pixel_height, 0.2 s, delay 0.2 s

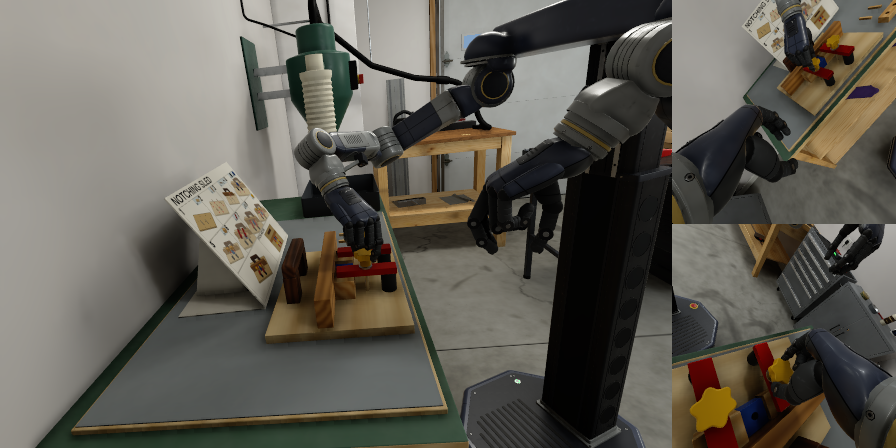R 27 299 653, 0 100 1, 61 1 -79, 21, tips 14 22 124, 16 72 125, 6 44 72, -10 40 64, -21 39 58. L 216 202 428, 0 100 0, 94 0 -34, 38, tips 15 -20 124, 24 -73 125, 7 -73 125, -10 -40 66, -21 -39 60. Base. Camera 417, -4 33 94, 99 11 0

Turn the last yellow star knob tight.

R363251119500599501485t503518496i502480495m500500496r500500495l500500497 L513241216500500500501t500500500i500500500r500500500l501500499 B500500500
